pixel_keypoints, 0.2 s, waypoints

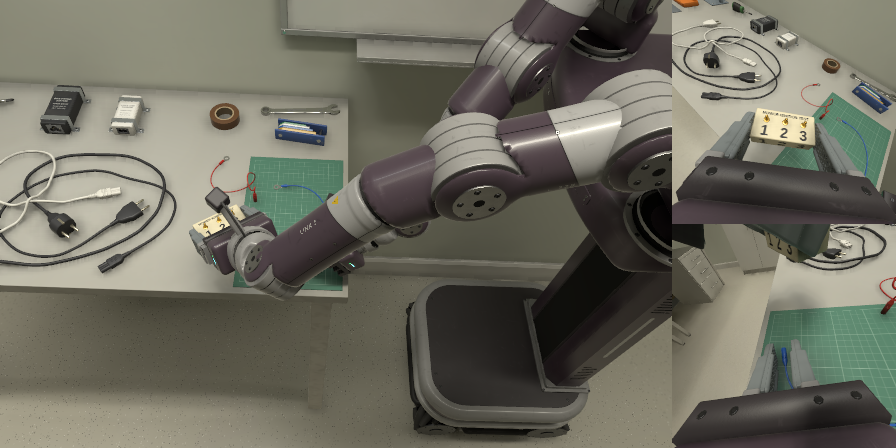R -75 70 940, -86 39 31, -17 -81 56, 22. L -182 4 864, -48 -24 85, 83 -43 35, 79. Camera 834, 5 -57 -82

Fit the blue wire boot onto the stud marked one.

R516518500457565507456551494 L412533500411485498361521502
